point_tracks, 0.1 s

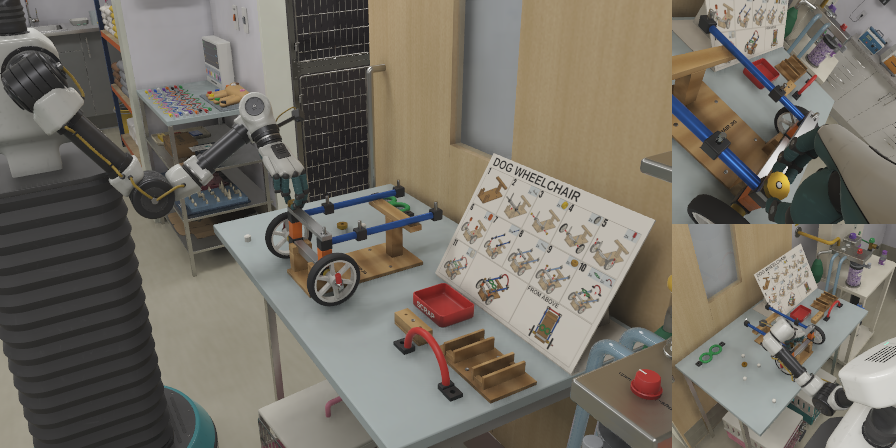R -99 -52 1468, 5 91 42, 60 31 -74, 22, tips 15 27 124, 24 66 125, 6 63 125, -10 43 56, -22 42 52. Base. Camera 734, -5 -91 -42
0: (287.9, 150.4, 1.417)
1: (287.0, 197.7, 1.483)
2: (297.0, 203.0, 1.452)
3: (0.015, 0.027, 0.124)
4: (0.024, 0.066, 0.125)
5: (0.006, 0.063, 0.125)
6: (-0.010, 0.043, 0.056)
7: (-0.022, 0.042, 0.052)
base: (0.000, 0.000, 0.000)

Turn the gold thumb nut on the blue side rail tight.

0: (288.3, 150.8, 1.418)
1: (285.9, 198.4, 1.482)
2: (298.6, 203.0, 1.454)
3: (0.015, 0.025, 0.124)
4: (0.024, 0.068, 0.125)
5: (0.006, 0.065, 0.125)
6: (-0.010, 0.044, 0.056)
7: (-0.022, 0.042, 0.050)
